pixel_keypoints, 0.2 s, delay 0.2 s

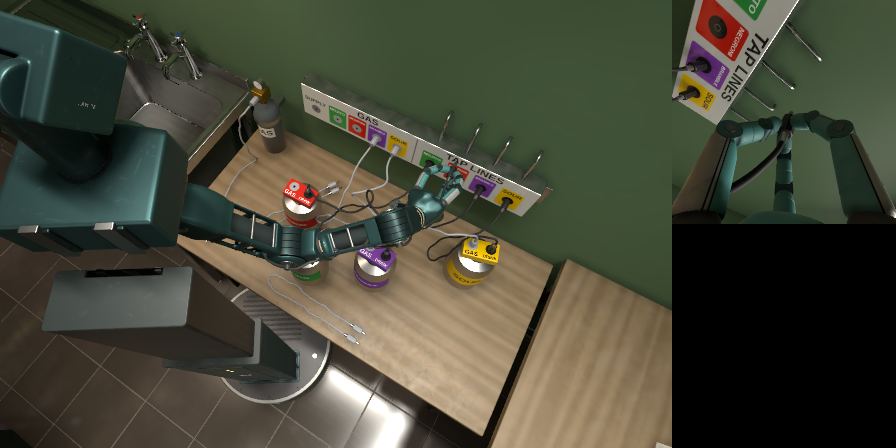R 277 -116 955, 64 -68 34, -13 -54 -83, 12, tips 0 -12 150, 15 9 151, -11 6 150. Base. Camera 1293, -2 -41 -91

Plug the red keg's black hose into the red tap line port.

R585483581610451592615428566t500537469i456474451m543475450 B500500500
